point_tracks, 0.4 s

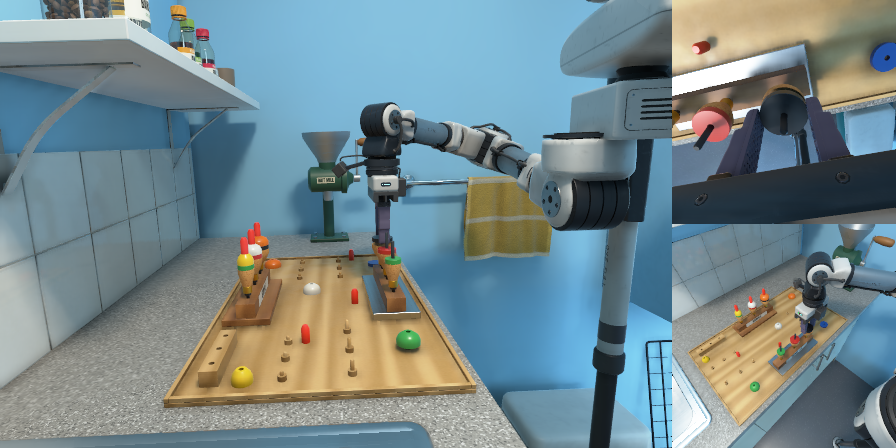R 94 21 858, 3 98 19, -2 -19 98, 40. Base. Camera 299, -3 -98 -19
0: (380.9, 173.9, 0.835)
1: (383.5, 236.8, 0.828)
2: (379.6, 230.5, 0.887)
base: (0.000, 0.000, 0.000)

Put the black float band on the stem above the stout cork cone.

0: (381.0, 176.2, 0.836)
1: (383.9, 239.8, 0.822)
2: (379.1, 231.9, 0.895)
